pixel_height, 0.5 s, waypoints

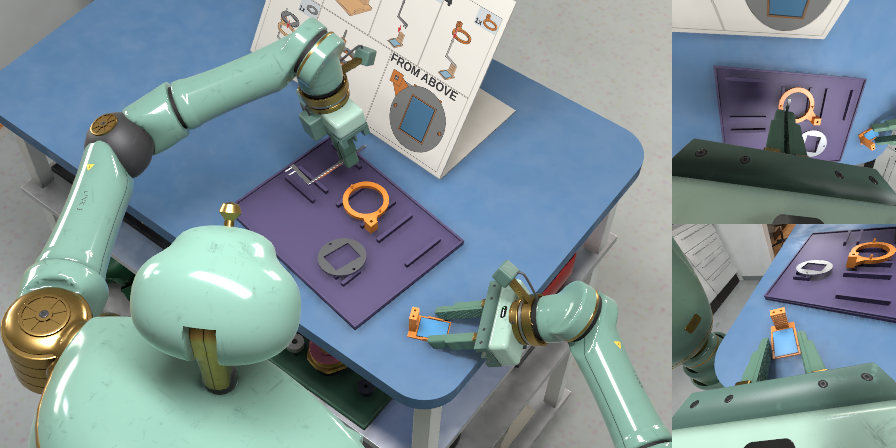R 109 1347 811, -83 50 24, 27 -1 96, 37. L -19 1274 1065, 21 98 -6, 54 -17 -82, 3. Base. Camera 1363, -2 80 59, 100 3 0

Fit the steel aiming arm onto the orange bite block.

R441326015500500500489 L362192114501532442497 B500500500
